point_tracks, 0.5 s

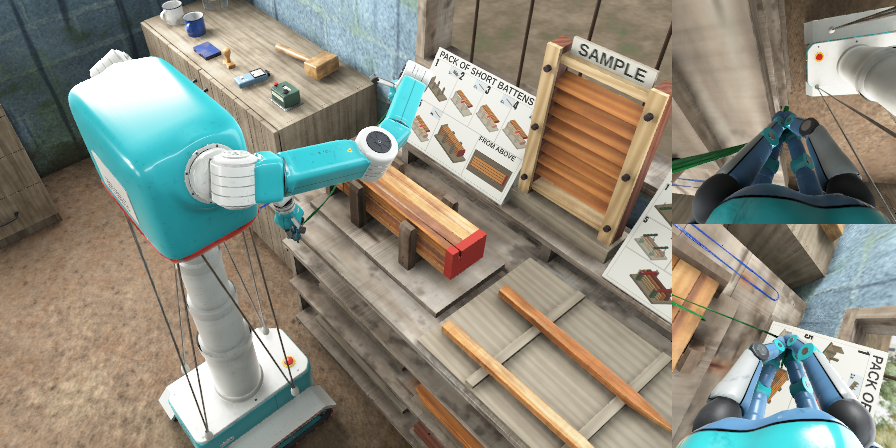R 172 -348 1701, -10 5 99, 89 -45 11, 0, tips 0 -3 124, 6 0 126, 0 4 127, -6 0 125. L -117 33 1770, 18 64 75, -23 77 -60, 0, tips 0 5 125, 4 0 127, 0 -5 127, -5 0 127. Base. Camera 2093, -6 -70 -71
0: (405.6, 87.6, 1.582)
1: (393.2, 100.7, 1.700)
2: (399.4, 97.7, 1.702)
3: (0.000, -0.003, 0.124)
4: (0.006, 0.000, 0.126)
5: (0.000, 0.004, 0.127)
6: (-0.006, 0.000, 0.125)
10: (285.1, 207.4, 1.681)
11: (294.1, 237.1, 1.764)
12: (295.9, 231.7, 1.776)
13: (0.000, 0.005, 0.125)
14: (0.004, 0.000, 0.127)
15: (0.000, -0.005, 0.127)
16: (-0.005, 0.000, 0.127)
base: (0.000, 0.000, 0.000)

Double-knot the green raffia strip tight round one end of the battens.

0: (407.3, 88.5, 1.589)
1: (394.9, 101.4, 1.707)
2: (401.1, 98.4, 1.709)
3: (0.000, 0.028, 0.097)
4: (-0.038, 0.000, 0.081)
5: (0.000, -0.043, 0.079)
6: (0.034, 0.000, 0.082)
10: (285.9, 206.8, 1.681)
11: (294.9, 236.5, 1.765)
12: (296.7, 231.1, 1.777)
13: (0.000, -0.029, 0.096)
14: (-0.045, 0.000, 0.079)
15: (0.000, 0.044, 0.079)
16: (0.042, 0.000, 0.080)
